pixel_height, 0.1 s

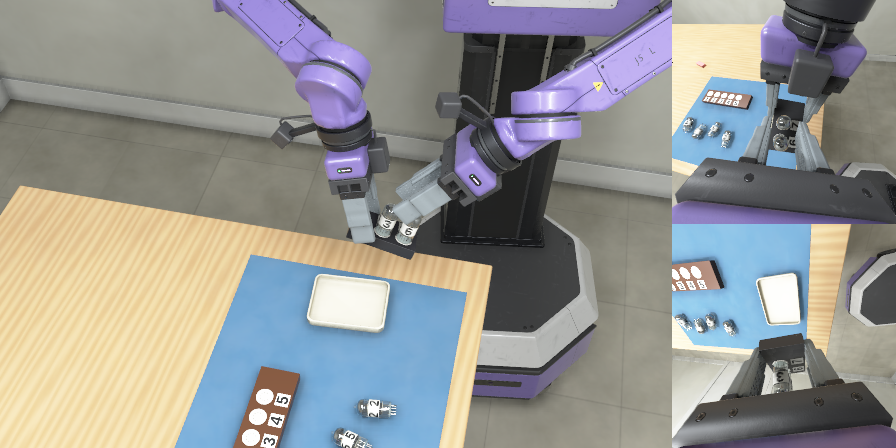R 15 865 755, 18 95 -26, 14 23 96, 54. L 69 823 748, -76 65 -5, 14 24 96, 34. Camera 1019, -2 76 65, 100 3 0

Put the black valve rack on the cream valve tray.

R360226143503499495490 L434181229500500500500
